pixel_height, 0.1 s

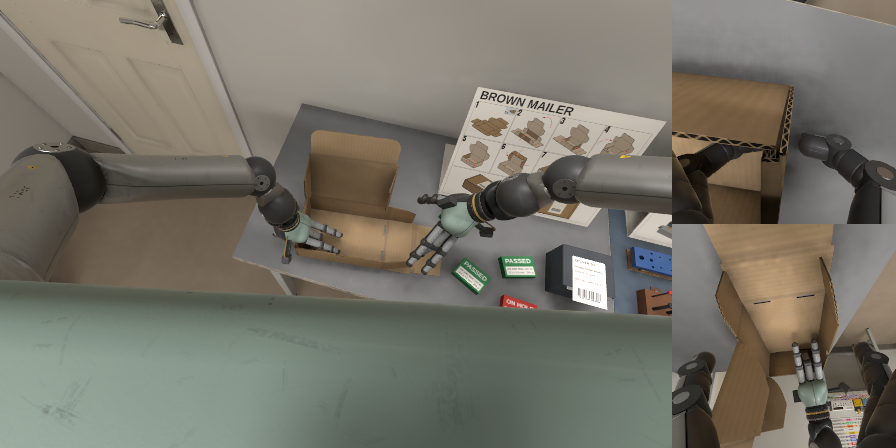R 196 677 300, -54 83 11, -23 -2 -97, 126, tips 0 -74 145, 23 103 129, 0 72 147, -23 103 129. L -95 808 317, 11 99 6, -98 10 16, 23, tips 0 21 129, 23 -103 129, 0 -19 131, -23 -102 129. Base. Head 3 66. Camera 821, 0 91 41, 100 0 0

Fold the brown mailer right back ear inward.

R427221146490520492484t500511500i500500500m500489500r500501500 L301239014500500500492t500497500i500500500m500505500r500500500 B500500500 E499499
